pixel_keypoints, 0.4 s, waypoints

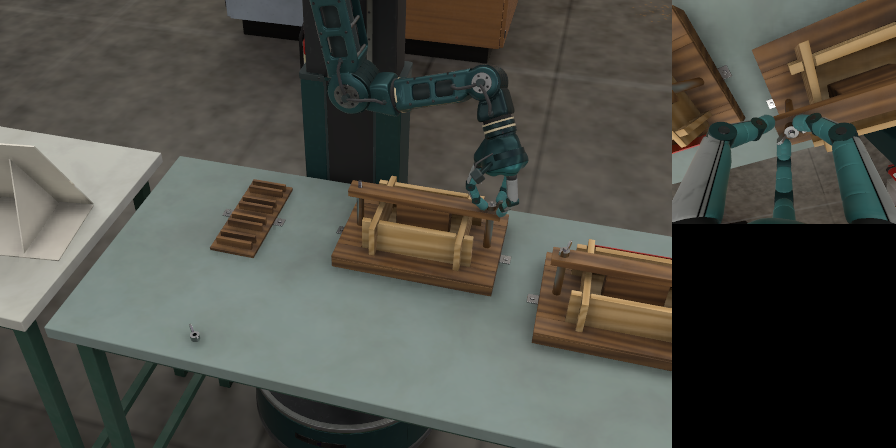R 312 -40 1576, 3 77 64, -39 -58 72, 26, tips 0 -21 153, 18 11 153, -19 11 153. Base. Camera 1133, -3 -77 -64

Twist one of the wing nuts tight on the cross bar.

R661392500658478500653459499t500500499i500499500m501499499 B500500500
